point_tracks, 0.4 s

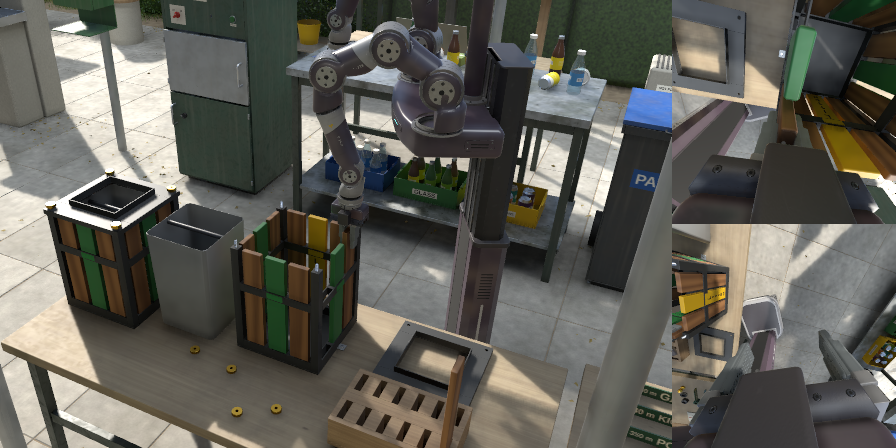R 7 -426 2080, -2 86 51, -1 -51 86, 94. L 36 50 1851, -2 86 52, -90 -24 36, 20. Base. Camera 1323, 2 -86 -51
0: (338.1, 51.3, 2.018)
1: (337.5, 95.0, 2.031)
2: (337.0, 82.9, 2.129)
10: (349.1, 203.6, 1.789)
11: (341.3, 238.9, 1.859)
12: (354.2, 242.4, 1.844)
base: (0.000, 0.000, 0.000)

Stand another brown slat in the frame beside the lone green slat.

0: (338.0, 51.4, 2.018)
1: (337.4, 95.1, 2.031)
2: (336.8, 83.0, 2.129)
10: (348.8, 212.4, 1.802)
11: (344.2, 247.8, 1.868)
12: (350.6, 249.7, 1.861)
